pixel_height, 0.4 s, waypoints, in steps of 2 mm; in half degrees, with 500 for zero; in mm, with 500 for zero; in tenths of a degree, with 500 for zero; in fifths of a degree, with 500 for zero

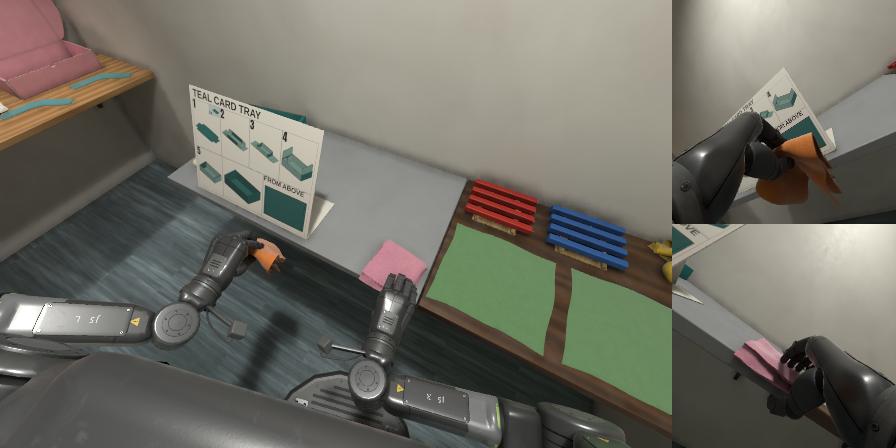R 130 623 267, 29 69 66, 28 -72 63, 57, tips 15 11 124, 21 83 125, 4 83 125, -13 83 121, -27 86 109. L -182 529 333, 25 71 66, -24 71 -66, 4, tips 14 -35 125, 21 -54 127, 3 -54 127, -13 -48 122, -28 -49 110. Base. Head 14 52. Camera 1432, 0 79 61, 100 0 0

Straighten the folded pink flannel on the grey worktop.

R391287404501500500499t500500500i500501500m500499500r500499500l500499500 L256248451500500500496t505462481i498523489m502513493r500501500l500500500 B500500500
